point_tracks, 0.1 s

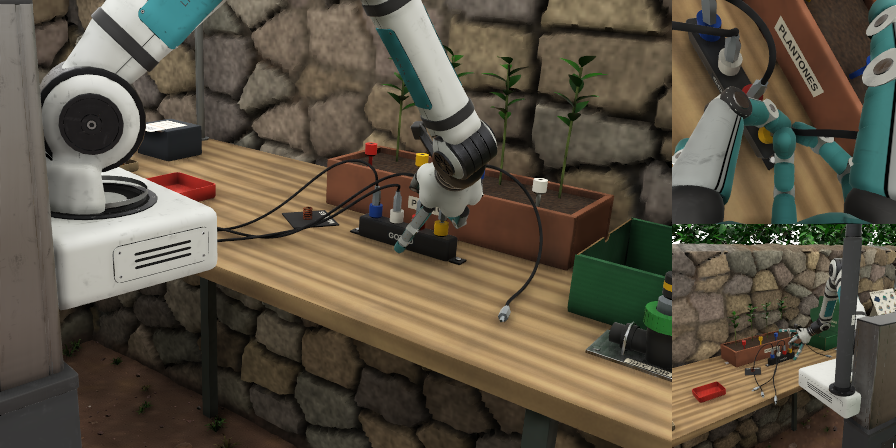R 178 -33 1297, 0 29 96, 90 41 -12, 0, tips 0 -4 131, 96 -31 142, 7 13 133, 1 -1 117, -98 -32 141. Base. Camera 476, 4 -94 -33
0: (450.0, 179.3, 1.182)
1: (434.3, 201.3, 1.298)
2: (445.2, 206.1, 1.295)
3: (0.000, -0.004, 0.131)
4: (0.096, -0.031, 0.142)
5: (0.007, 0.013, 0.133)
6: (0.001, -0.001, 0.117)
7: (-0.098, -0.032, 0.141)
base: (0.000, 0.000, 0.000)

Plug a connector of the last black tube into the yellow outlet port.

0: (450.1, 181.3, 1.182)
1: (431.7, 202.1, 1.299)
2: (448.0, 209.3, 1.295)
3: (0.000, 0.019, 0.104)
4: (0.092, -0.030, 0.144)
5: (-0.010, -0.014, 0.106)
6: (0.002, -0.003, 0.119)
7: (-0.093, -0.030, 0.144)
